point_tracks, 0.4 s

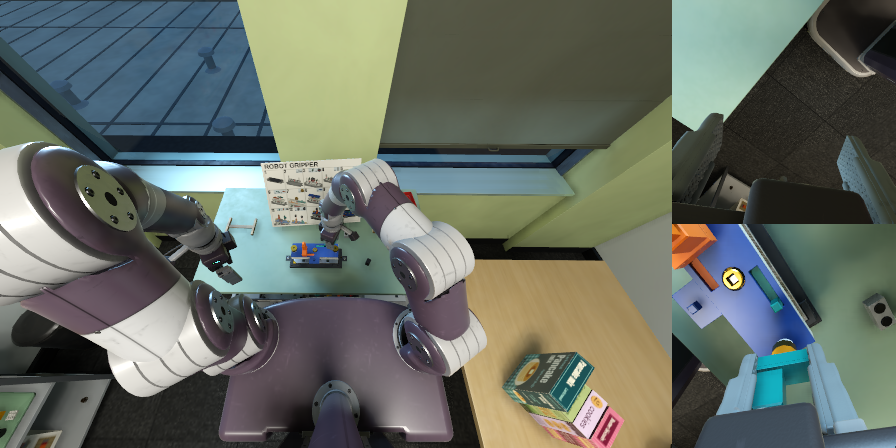R -13 69 865, 0 54 84, 40 -77 49, 37. L -286 106 603, 0 54 84, 49 74 -46, 94. Base. Head 0 58. Camera 915, 0 -53 -85
0: (331.2, 224.4, 0.764)
1: (328.6, 247.1, 0.851)
2: (334.7, 235.0, 0.879)
10: (207.7, 241.5, 0.502)
11: (235.0, 280.4, 0.577)
12: (223.4, 245.7, 0.630)
base: (0.000, 0.000, 0.000)
head: (0.001, 1.007)

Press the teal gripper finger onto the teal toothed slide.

0: (322.0, 227.0, 0.784)
1: (323.1, 248.2, 0.873)
2: (323.6, 237.5, 0.898)
10: (207.5, 241.6, 0.502)
11: (234.9, 280.4, 0.577)
12: (223.3, 245.7, 0.630)
